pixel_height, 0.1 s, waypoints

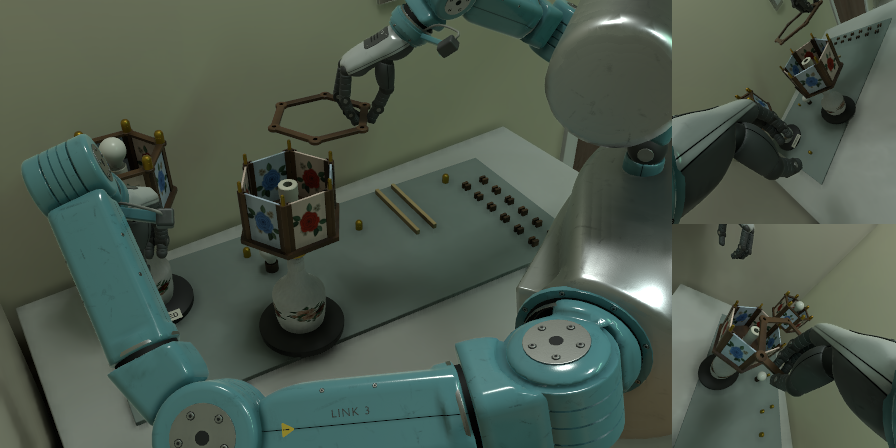R 17 540 985, -7 100 0, -100 -7 3, 7, tips 15 35 124, 24 58 125, 6 57 125. L -257 573 693, 0 100 0, -2 0 -100, 34, tips 15 -22 124, 24 -71 125, 7 -71 125. Base. Camera 927, -3 60 80, 100 5 0

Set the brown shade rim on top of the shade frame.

R336131388500500500493t501512497i499496498m500492497 L149261355500500500499t500500500i500501500m500500500 B500500500
